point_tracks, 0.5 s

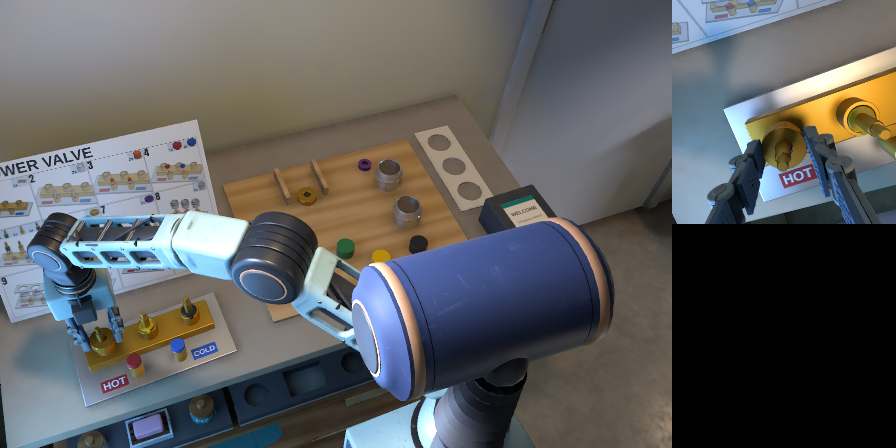R -417 197 1238, -5 61 79, 94 -24 24, 42. Base. Camera 1193, 5 -61 -79
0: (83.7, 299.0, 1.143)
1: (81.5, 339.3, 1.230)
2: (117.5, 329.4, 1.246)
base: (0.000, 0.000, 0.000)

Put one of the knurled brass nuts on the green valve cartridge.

0: (84.7, 298.7, 1.145)
1: (91.3, 325.7, 1.249)
2: (110.7, 342.3, 1.231)
